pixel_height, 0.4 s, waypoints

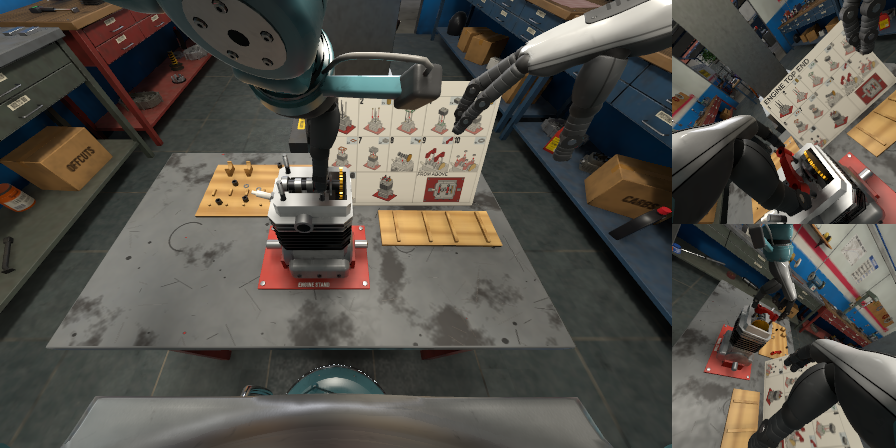R 217 166 250, 0 100 0, -86 0 50, 96, tips 16 -12 123, 21 105 124, 4 106 126. L -19 206 252, -1 100 1, -1 1 -100, 47, tips 15 -5 125, 15 -90 126, 6 -44 63. Base. Head 0 55. Camera 496, 0 82 57, 100 0 0

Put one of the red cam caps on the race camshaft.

R508135329500500500499t500500501i500501500m500500500 L322171269500500500485t500487500i500512501m500500501 E499500
